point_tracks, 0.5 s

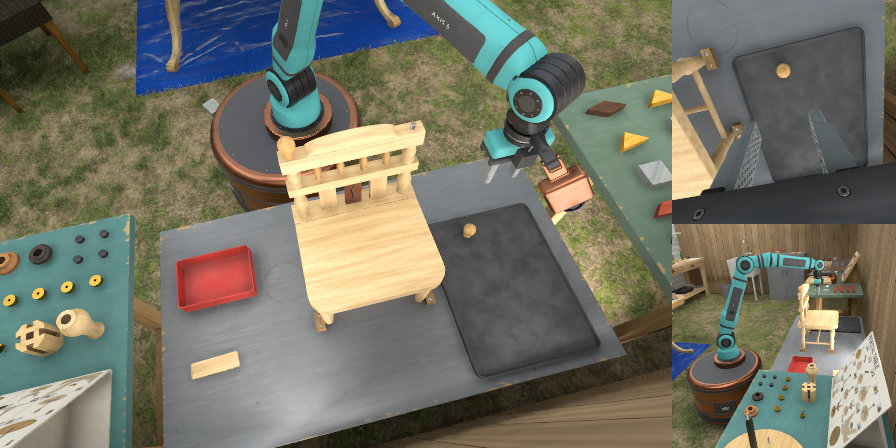R 335 -103 804, 6 47 88, 97 -22 5, 46. Base. Camera 970, -6 -46 -88
0: (520.4, 132.9, 0.698)
1: (484.1, 175.7, 0.802)
2: (514.7, 168.7, 0.806)
base: (0.000, 0.000, 0.000)

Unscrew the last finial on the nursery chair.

0: (537.4, 71.8, 0.583)
1: (490.9, 125.4, 0.693)
2: (530.0, 128.8, 0.685)
